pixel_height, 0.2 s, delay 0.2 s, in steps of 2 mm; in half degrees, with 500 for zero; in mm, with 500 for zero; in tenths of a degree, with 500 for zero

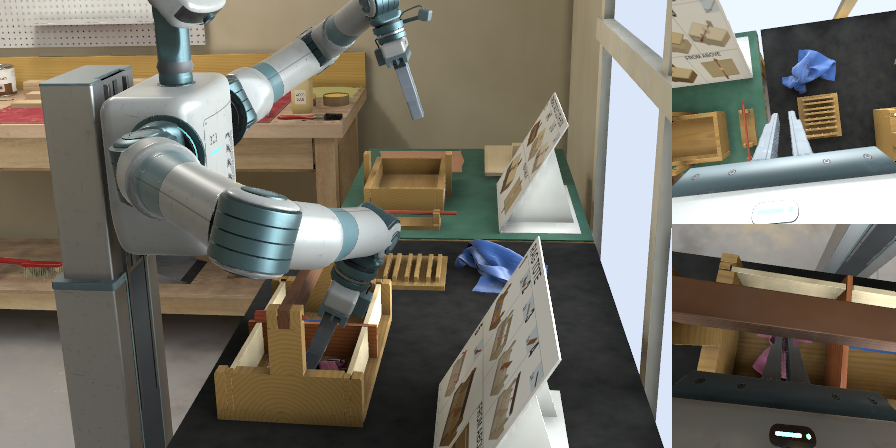R -68 694 1383, -42 91 6, 17 1 99, 8. L 164 415 2037, 30 95 -5, -12 -1 -99, 18. Base. Camera 1559, -1 31 95, 100 3 0

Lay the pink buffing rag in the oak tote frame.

R308368429500500500498 L416111572 B500500500
